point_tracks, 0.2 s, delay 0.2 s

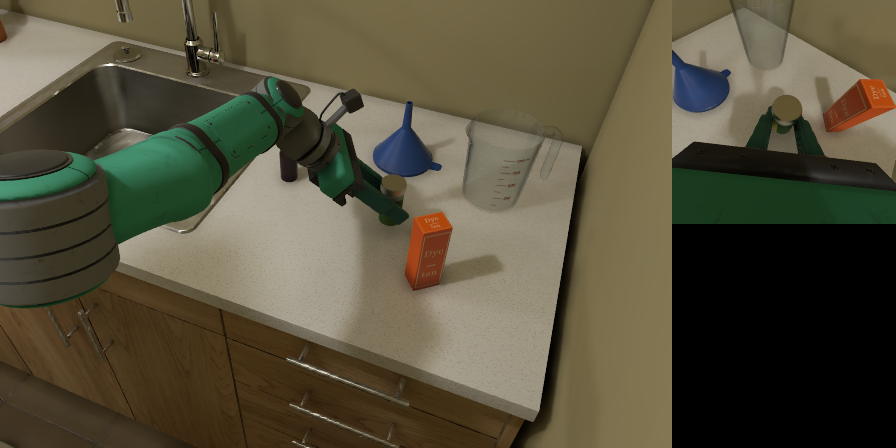R 97 -29 926, 68 45 58, 14 69 -71, 35. Camera 678, 2 -71 -70
0: (345.2, 168.0, 0.857)
1: (391.3, 194.3, 0.945)
2: (398.4, 216.9, 0.907)

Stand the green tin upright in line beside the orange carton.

0: (315.7, 201.8, 0.813)
1: (368.8, 233.8, 0.889)
2: (371.2, 243.2, 0.875)
